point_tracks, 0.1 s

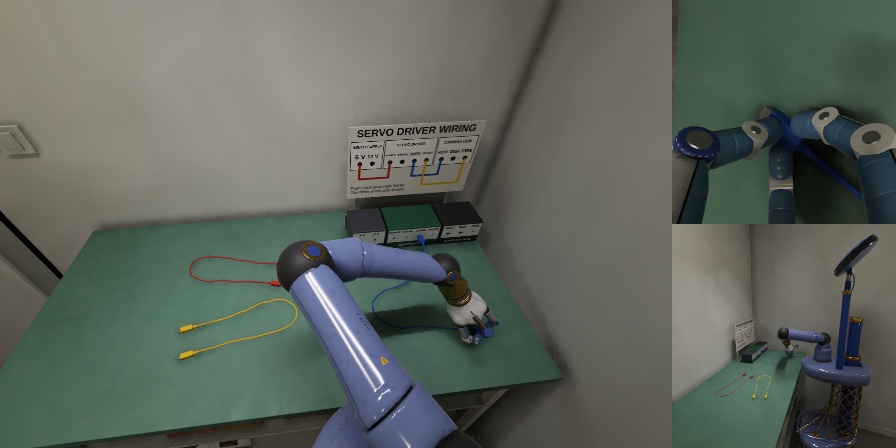R 372 276 785, 55 70 46, -80 28 53, 11, tips 0 -10 145, 14 6 146, -14 5 146. Base. Camera 752, 0 -73 -68
0: (462.6, 303.1, 0.730)
1: (485.5, 329.2, 0.777)
2: (472.8, 330.4, 0.793)
3: (0.000, -0.010, 0.145)
4: (0.014, 0.006, 0.146)
5: (-0.014, 0.005, 0.146)
base: (0.000, 0.000, 0.000)

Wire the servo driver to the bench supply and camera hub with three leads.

0: (462.5, 303.2, 0.730)
1: (483.0, 329.6, 0.780)
2: (474.9, 330.4, 0.791)
3: (0.000, -0.001, 0.139)
4: (-0.002, -0.001, 0.136)
5: (0.002, -0.001, 0.136)
